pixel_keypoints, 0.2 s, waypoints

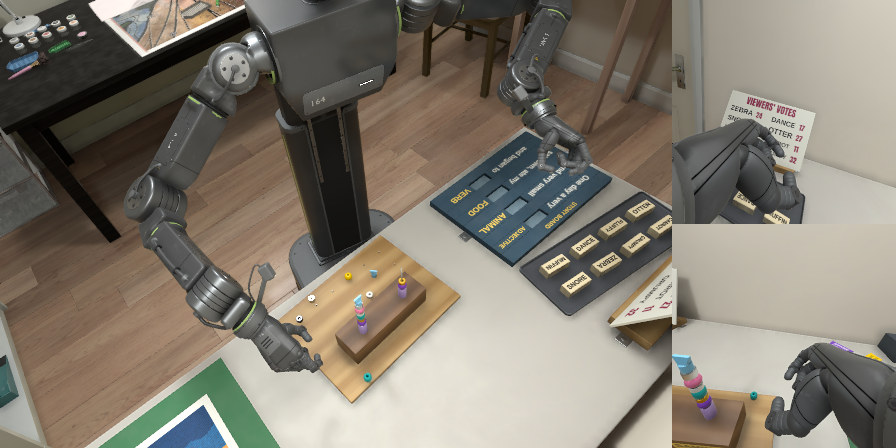R -36 217 819, 61 29 74, 43 66 -61, 15, tips 15 20 90, 14 58 91, 5 37 62, -9 34 56, -18 32 50. L 417 -89 873, -17 99 -4, -92 -14 38, 12, tips 14 -22 90, 14 -57 92, 5 -36 62, -8 -34 56, -18 -33 50. Base. Camera 906, -13 -62 -77

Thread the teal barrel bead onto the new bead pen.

R458710522493699528504720530t499499500i500500500m499500500r500500499l500500500 L732333500713425500732428500t500500500i500500500m500500500r500500500l500501500 B500500500
